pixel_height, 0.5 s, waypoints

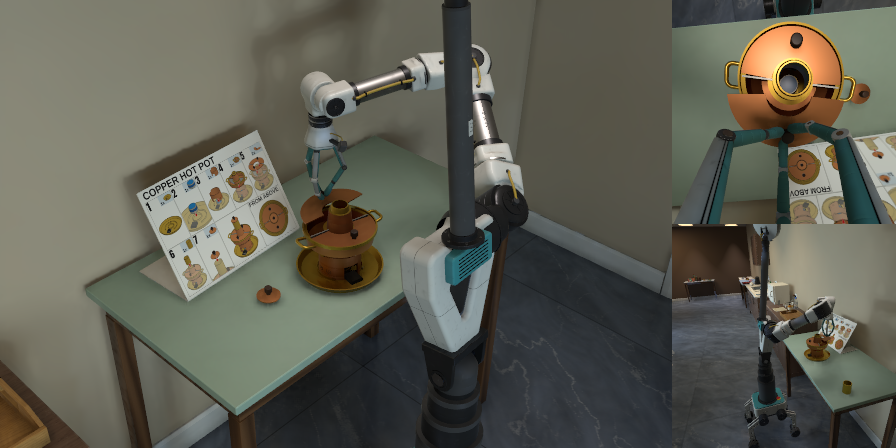R -36 1255 1925, 2 100 -3, -98 1 -19, 11, tips 0 -6 197, 12 6 199, -14 6 198. Base. Camera 1449, 0 58 82, 100 0 0

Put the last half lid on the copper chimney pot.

R324199178499501500504t500513495i470487486m529489488 B500500500
